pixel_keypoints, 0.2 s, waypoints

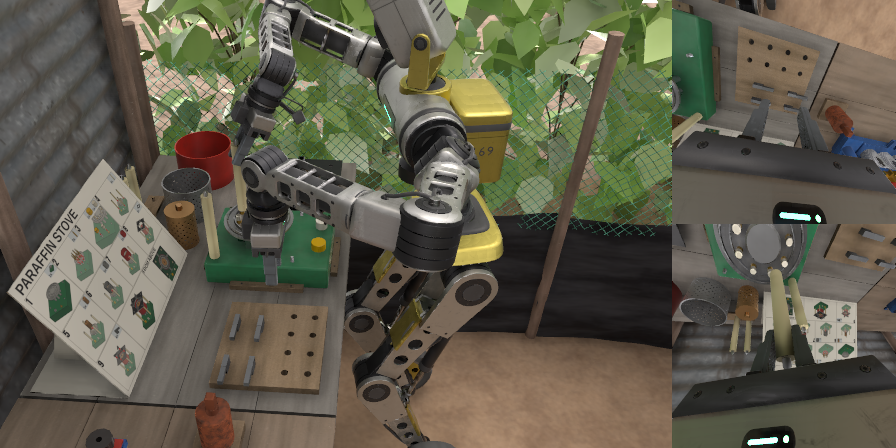R -210 -143 1297, -45 80 40, 35 57 -74, 22. L -111 80 1087, 0 79 61, -4 61 -79, 40. Base. Camera 947, 0 -80 -60

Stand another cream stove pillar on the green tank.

R444335483418403482423416485 L433484500
